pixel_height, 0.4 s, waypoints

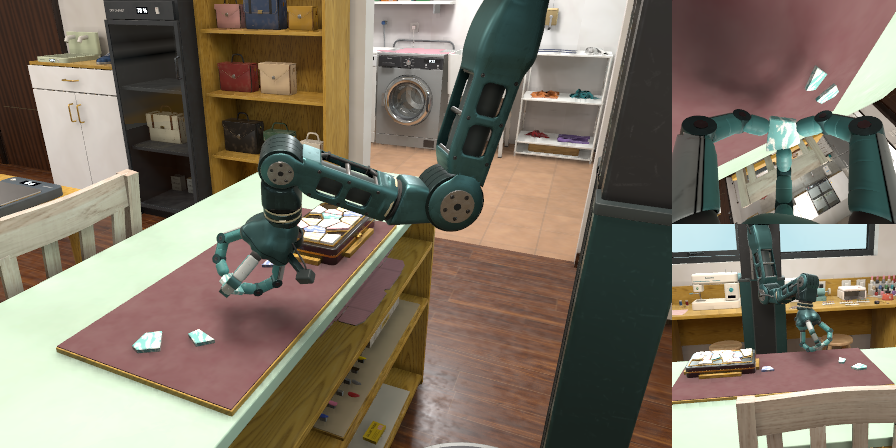R -179 436 750, -65 76 -4, -70 -61 -37, 34, tips 0 -27 136, 21 12 136, -21 12 136. Base. Camera 506, 0 40 92, 100 0 0

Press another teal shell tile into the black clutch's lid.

R250259081451575507485t500502499i496498498m503498498 B500500500
